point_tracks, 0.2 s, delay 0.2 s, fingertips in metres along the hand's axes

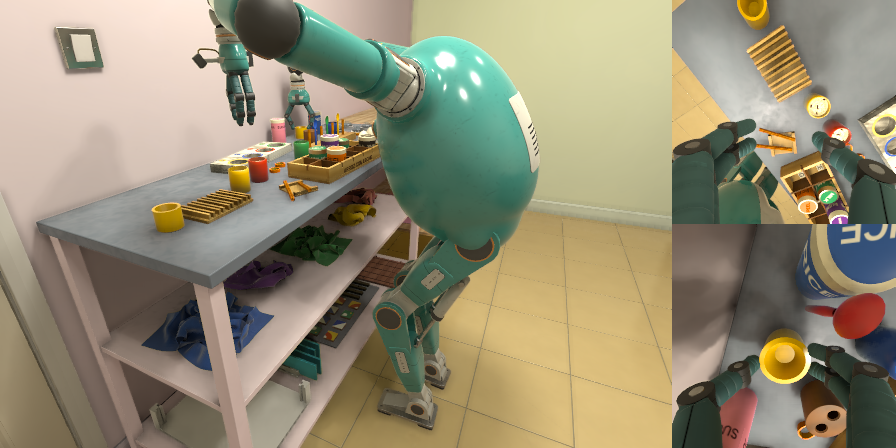R -148 -415 1583, 4 90 43, 100 -1 -8, 50, tips 0 -34 146, 12 33 147, -12 34 147. L -217 -246 849, 3 91 41, -47 -35 81, 61, tips 0 40 145, 12 -38 147, -12 -38 147. Base. Camera 1167, -3 -91 -41
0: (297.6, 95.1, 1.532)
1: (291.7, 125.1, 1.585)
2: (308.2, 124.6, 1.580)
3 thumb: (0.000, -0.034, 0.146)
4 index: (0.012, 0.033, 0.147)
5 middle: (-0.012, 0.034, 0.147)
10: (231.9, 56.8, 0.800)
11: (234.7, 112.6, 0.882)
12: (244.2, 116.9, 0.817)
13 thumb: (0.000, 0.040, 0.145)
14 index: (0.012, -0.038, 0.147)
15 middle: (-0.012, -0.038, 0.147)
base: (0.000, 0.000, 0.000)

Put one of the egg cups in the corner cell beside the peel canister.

0: (297.4, 91.2, 1.525)
1: (293.5, 121.5, 1.578)
2: (305.9, 121.1, 1.574)
3 thumb: (0.000, -0.020, 0.143)
4 index: (0.012, 0.022, 0.145)
5 middle: (-0.012, 0.023, 0.145)
10: (231.9, 56.8, 0.800)
11: (234.6, 112.6, 0.882)
12: (244.3, 117.0, 0.816)
14 index: (0.012, -0.039, 0.147)
15 middle: (-0.012, -0.039, 0.147)
